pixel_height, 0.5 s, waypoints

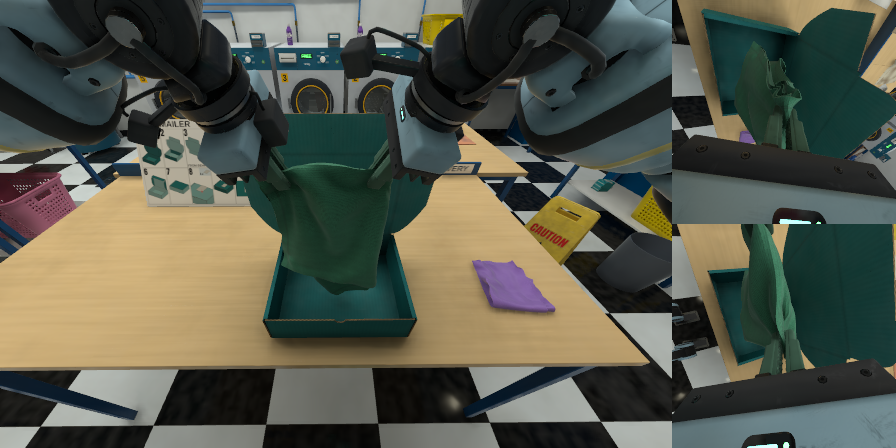R 58 167 288, -30 86 41, -1 -43 90, 7. L -80 170 290, 22 88 42, 0 -43 90, 7. Base. Head 0 42. Camera 513, 0 67 74, 100 0 0

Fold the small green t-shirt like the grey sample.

R374176346500500500499 L280177343500500500497 B496536500
